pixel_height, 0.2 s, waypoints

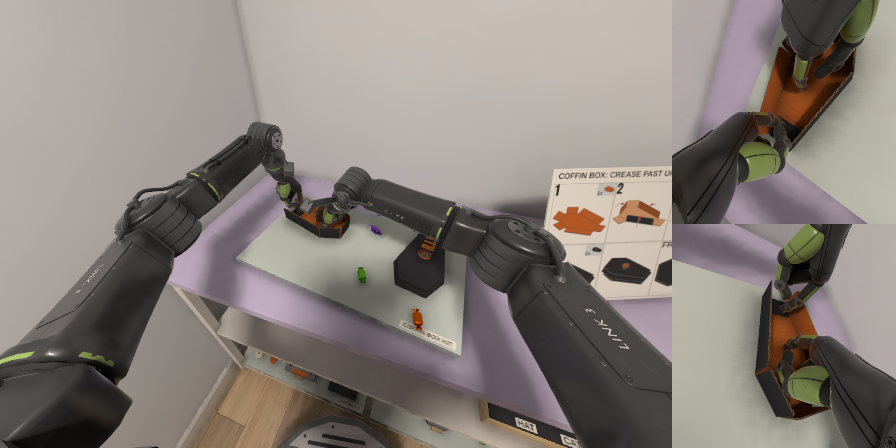R -14 455 492, 5 100 -3, -45 5 89, 0, tips 33 78 95, 29 112 120, 5 41 64, -10 38 59, -22 37 54. L -167 422 554, -41 89 -18, -69 -44 -58, 0, tips 32 -78 94, 28 -108 122, 6 -40 63, -10 -37 59, -22 -37 55. Base. Head 8 41. Camera 484, 0 66 75, 100 0 0

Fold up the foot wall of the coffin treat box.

R331232019496500497500t500500500i500494502m500499501r500499501l500500500 L277204073499500501500t500500500i503495498m500500500r500500500l500500500 B500500500
